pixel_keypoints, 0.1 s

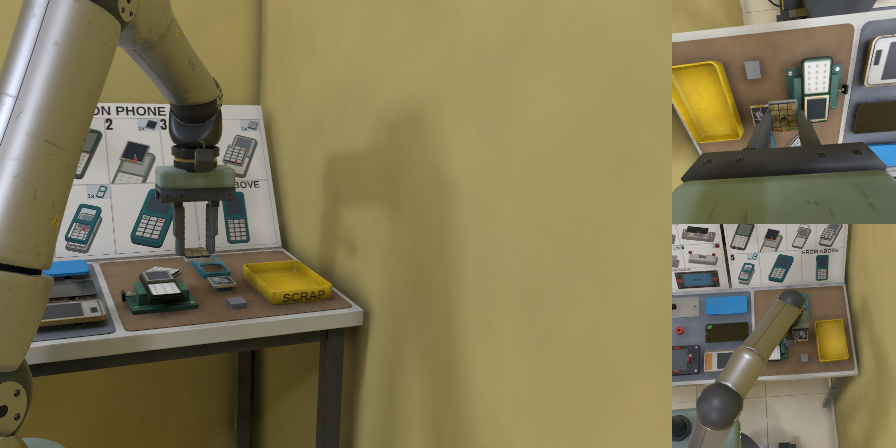R -214 33 1089, -5 97 22, -92 5 -40, 35. Camera 369, 5 -97 -23

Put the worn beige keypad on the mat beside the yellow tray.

R379411540392522538364525542
